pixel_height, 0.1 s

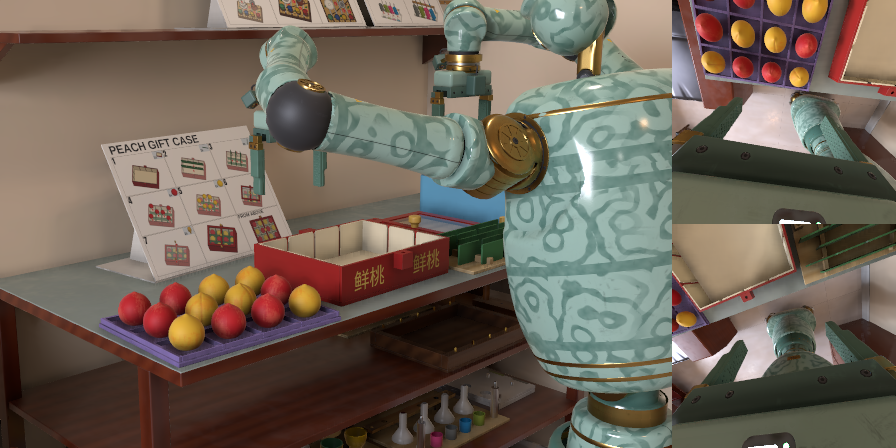R 239 223 1736, 0 100 0, 78 0 62, 110. L -76 272 1485, 0 100 0, 78 0 62, 110. Base. Camera 523, 0 22 97, 100 0 0

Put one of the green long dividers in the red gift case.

R460134300 L289182251 B522506514
